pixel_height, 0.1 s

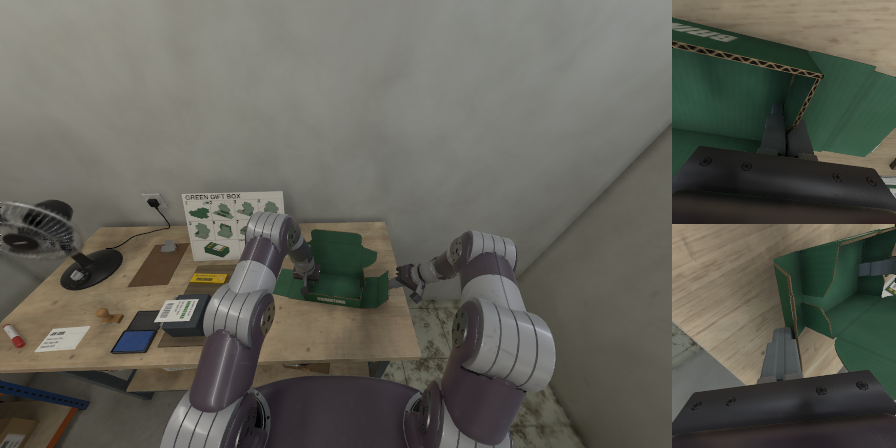R 199 741 451, -58 79 21, -79 -61 11, 0. L -106 800 496, 4 99 13, -99 2 14, 7. Base. Camera 818, 0 69 73, 100 0 0

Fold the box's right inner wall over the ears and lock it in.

R380280093495497489501 L309282014500500501493 B500500500
